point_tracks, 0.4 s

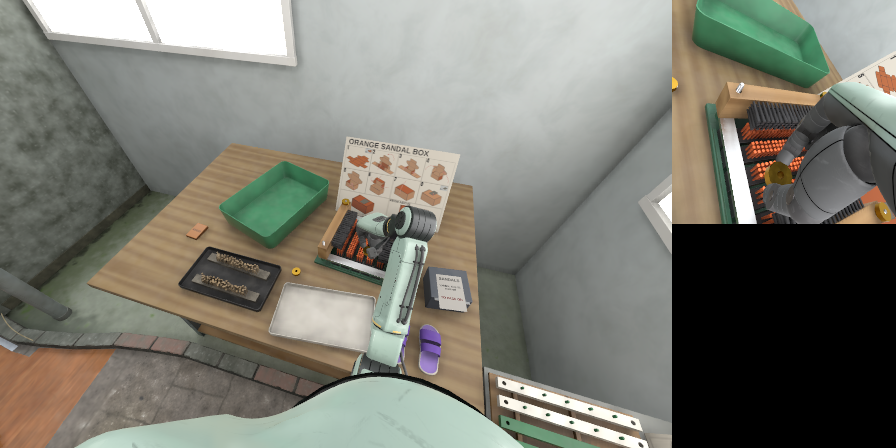R 96 76 822, -1 66 75, -46 -67 58, 11, tips 19 35 148, 21 76 149, 8 53 76, -13 51 67. Base. Head 28 48. Camera 813, 0 -67 -74
0: (370.9, 221.8, 0.732)
1: (369.4, 251.7, 0.813)
2: (364.0, 244.3, 0.832)
3: (0.019, 0.035, 0.148)
4: (0.021, 0.076, 0.149)
5: (0.008, 0.053, 0.076)
6: (-0.013, 0.051, 0.067)
base: (0.000, 0.000, 0.000)
head: (0.488, 0.837)

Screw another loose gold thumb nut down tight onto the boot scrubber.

0: (406.0, 230.2, 0.717)
1: (400.5, 258.6, 0.801)
2: (395.6, 254.1, 0.811)
3: (0.021, 0.049, 0.144)
4: (0.023, 0.062, 0.145)
